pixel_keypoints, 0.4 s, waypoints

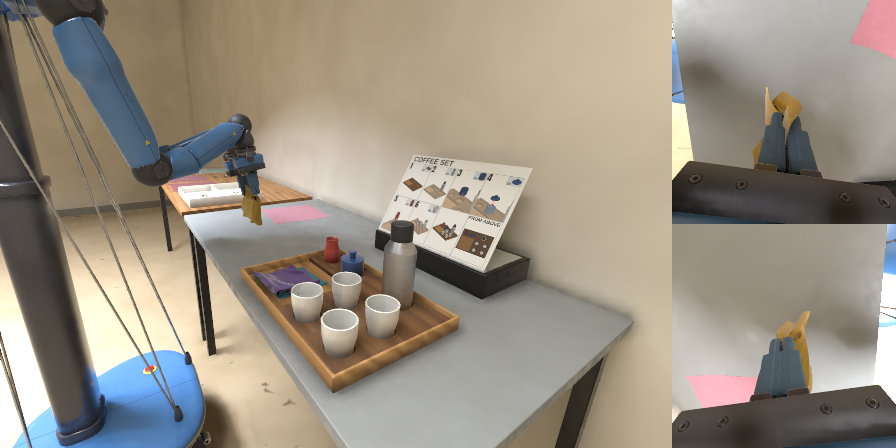R -287 -119 1129, 13 92 37, -83 30 -46, 2. L -345 -124 1217, 14 92 38, 84 -31 45, 7. Base. Camera 1233, 2 -95 -30

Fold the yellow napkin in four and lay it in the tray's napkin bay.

R411399500421448498417450502 L402404500411450498407451502 B489398497
